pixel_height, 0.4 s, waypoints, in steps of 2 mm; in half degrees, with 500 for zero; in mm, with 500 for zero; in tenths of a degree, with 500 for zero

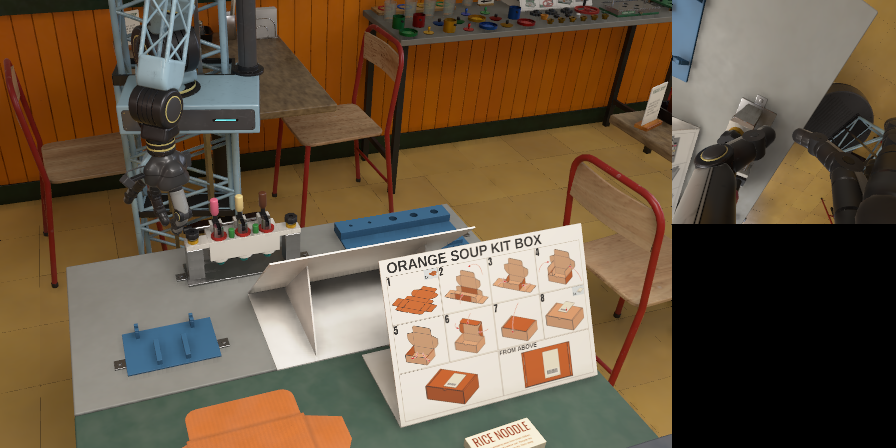R -342 865 1305, 0 100 0, -70 1 72, 22, tips 0 -24 176, 30 125 157, 0 22 178, -30 123 158. Base. Camera 1786, 2 55 83, 100 -3 0

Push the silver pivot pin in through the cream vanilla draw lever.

R174219460500500500501t500500500i500501500m500500501r500501499 B500500500
